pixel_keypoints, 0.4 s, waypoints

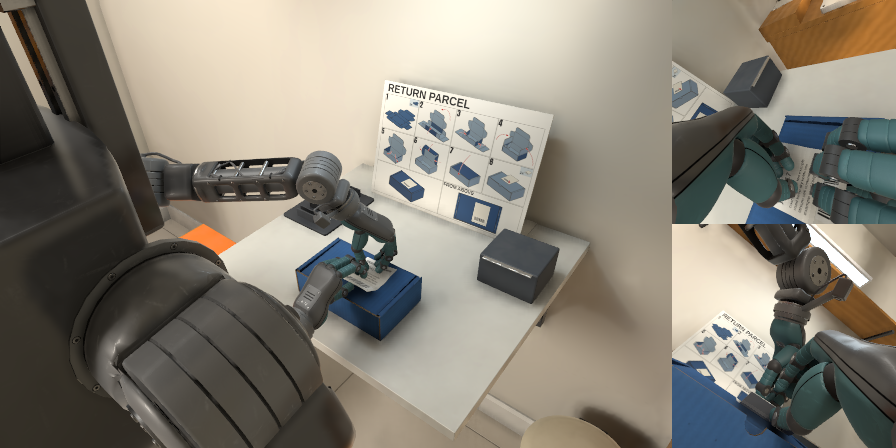R 26 103 900, 66 -5 75, 21 -95 -25, 19, tips 14 30 124, 21 64 126, 4 64 125, -12 64 122. L 73 83 948, -2 81 58, -100 1 -4, 11, tips 15 -34 124, 21 -60 125, 4 -60 125, -13 -60 122. Base. Camera 1525, -8 -81 -58

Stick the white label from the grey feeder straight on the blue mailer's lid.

R467594496509592496513568498t500505498i500500500m500500500r500499500 L538495508522567507544567508t500500500i501485503m499491503r500501500
